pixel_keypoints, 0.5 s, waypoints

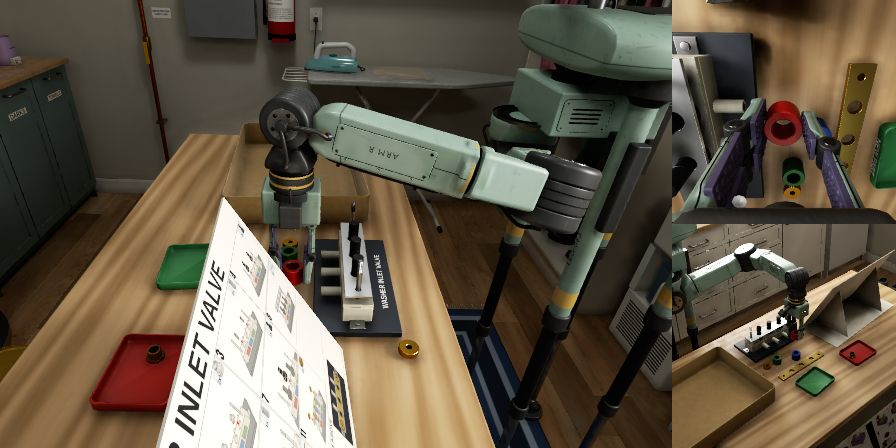R -70 69 699, -4 85 52, -100 -2 -4, 33. Base. Camera 1383, 4 -85 -52

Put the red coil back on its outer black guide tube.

R515406449526514454496513454 B500500500
